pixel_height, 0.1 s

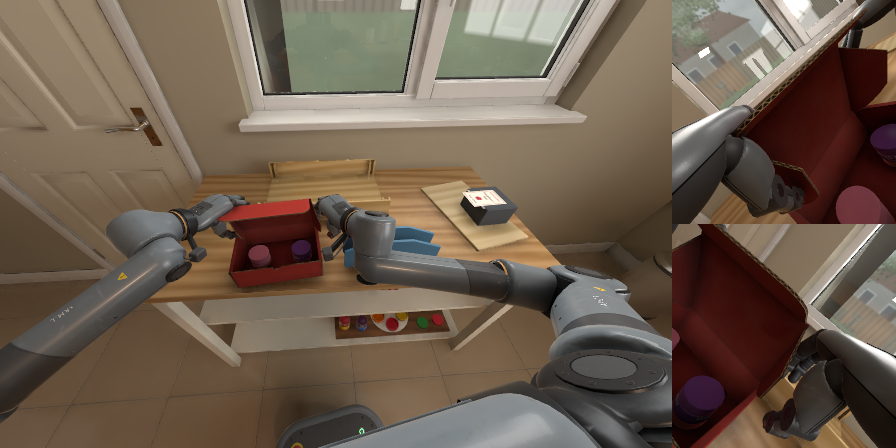R -29 430 432, -20 89 40, -45 -45 78, 44, tips 17 15 124, 26 72 124, 6 79 125, -15 79 121. L -253 417 419, 16 90 41, -36 44 -82, 48, tips 16 -16 123, 27 -83 124, 6 -78 124, -15 -75 121. Base. Camera 565, 0 71 71, 100 0 0

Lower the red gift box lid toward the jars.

R328218141497498500499t500500500i500498500m500500500r500500500 L237220150498496501499t501500500i500502500m500500500r500500500
